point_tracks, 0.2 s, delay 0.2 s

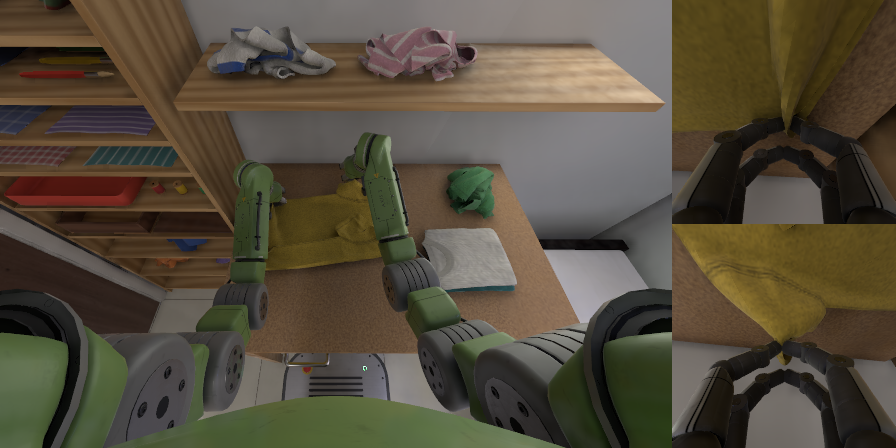R 56 -173 816, -13 -2 99, -97 20 -12, 0, tips 18 -9 144, 18 6 143, -18 5 143, -18 -5 143. L -222 -87 863, -6 12 99, -99 10 -7, 0, tips 19 11 144, 18 -5 142, -18 -5 142, -18 5 142. Base. Head 0 57. Camera 1502, 0 -54 -84
0: (359.8, 163.6, 0.697)
1: (354.5, 171.1, 0.818)
2: (348.8, 172.1, 0.815)
3: (0.018, -0.009, 0.144)
4: (0.018, 0.006, 0.143)
5: (-0.018, 0.005, 0.143)
6: (-0.018, -0.005, 0.143)
10: (264.8, 190.1, 0.744)
11: (269.8, 198.8, 0.862)
12: (275.5, 198.3, 0.864)
13: (0.019, 0.011, 0.144)
14: (0.018, -0.005, 0.142)
15: (-0.018, -0.005, 0.142)
16: (-0.018, 0.005, 0.142)
base: (0.000, 0.000, 0.000)
head: (-0.001, 1.000)

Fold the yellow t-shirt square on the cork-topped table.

0: (359.9, 163.6, 0.698)
1: (354.5, 171.1, 0.818)
2: (348.8, 172.1, 0.815)
3: (0.018, 0.011, 0.133)
4: (0.018, -0.021, 0.126)
5: (-0.018, -0.021, 0.127)
6: (-0.018, 0.022, 0.127)
10: (264.6, 188.9, 0.738)
11: (269.7, 197.8, 0.856)
12: (275.4, 197.3, 0.857)
13: (0.019, -0.010, 0.133)
14: (0.018, 0.021, 0.126)
15: (-0.018, 0.020, 0.127)
16: (-0.018, -0.020, 0.127)
